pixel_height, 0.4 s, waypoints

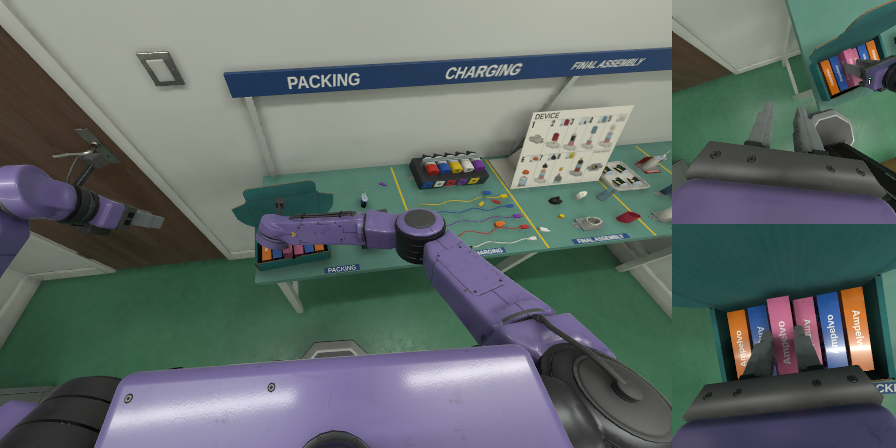R -172 659 385, -10 88 46, 98 0 20, 30. L -442 439 300, 15 91 40, 93 1 -36, 30. Base. Camera 743, 0 84 55, 100 0 0

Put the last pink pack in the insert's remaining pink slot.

R285236071499500499495 L149218303500500500500 B500500500
